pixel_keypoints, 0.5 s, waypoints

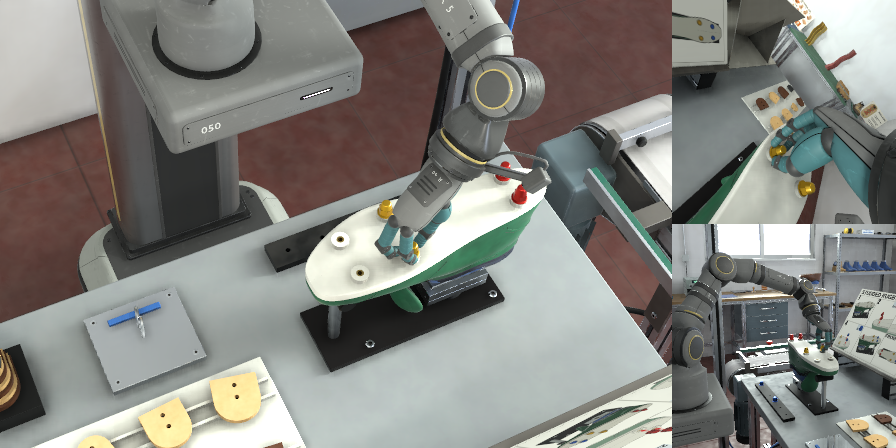R 86 28 1250, -5 58 81, -81 45 -38, 11, tips 7 26 104, 21 46 104, 3 53 105. Base. Camera 1223, 5 -58 -81

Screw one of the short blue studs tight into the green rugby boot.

R587436501570509507580557496t506495501i499513501m502505500 B500500500
